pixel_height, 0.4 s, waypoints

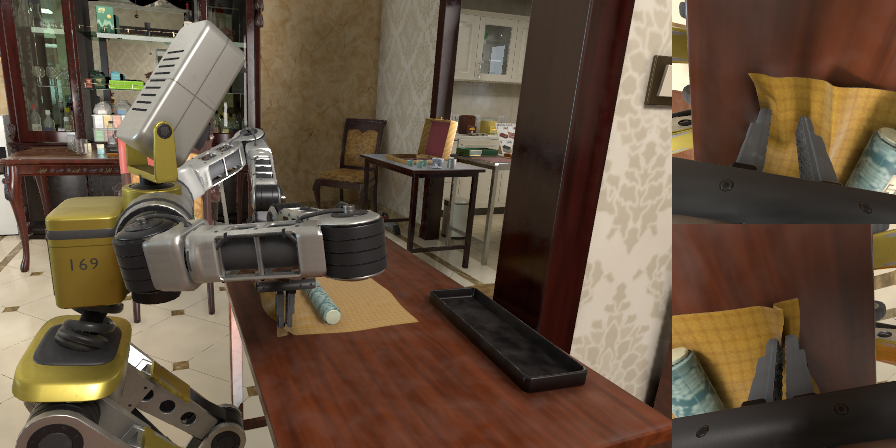R -87 426 846, -1 100 0, -95 -1 -30, 6. L -152 427 1034, 0 100 0, 95 0 30, 25. Base. Camera 440, 1 26 97, 100 -4 0

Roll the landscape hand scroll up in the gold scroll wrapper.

R286320013500500500499 L267282013500500501486
